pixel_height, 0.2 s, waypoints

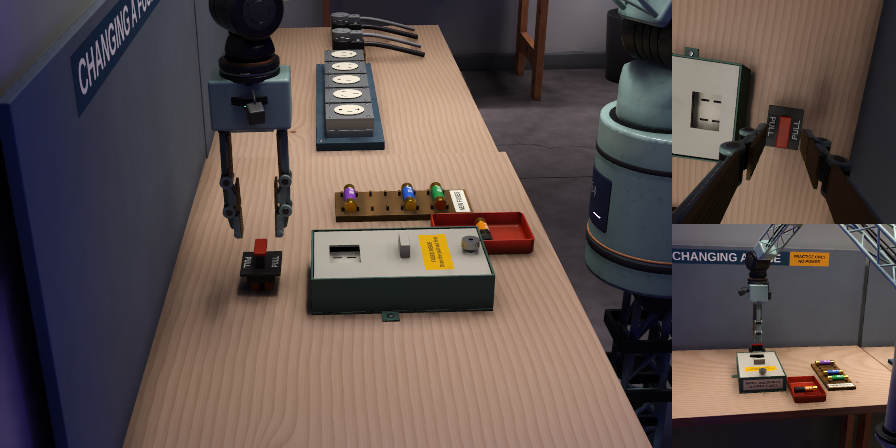R -133 639 1363, 0 100 0, -100 0 -2, 52. Camera 756, -1 43 90, 100 2 0

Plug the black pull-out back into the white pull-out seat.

R259229100500501500501
